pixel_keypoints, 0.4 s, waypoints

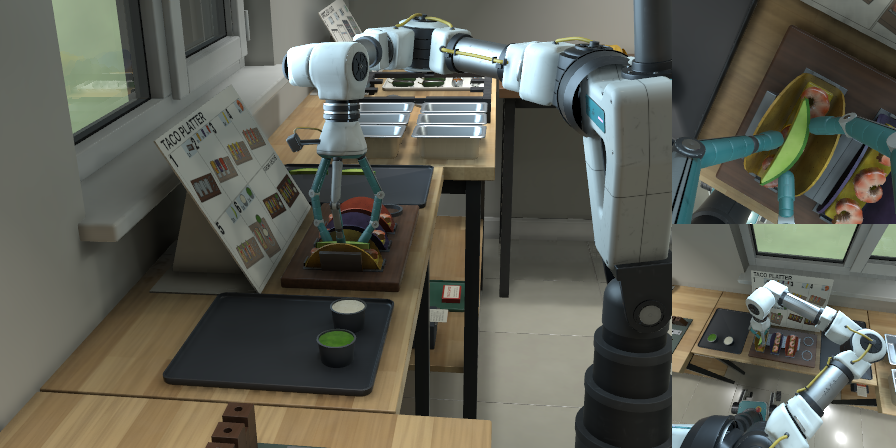R 12 29 1446, 1 98 20, 22 -19 96, 35, tips 0 -8 200, 27 15 200, -28 19 200. Camera 614, -4 -93 -36

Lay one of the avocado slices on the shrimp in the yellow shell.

R505422501503530506508523496t500504499i496497499m502497500
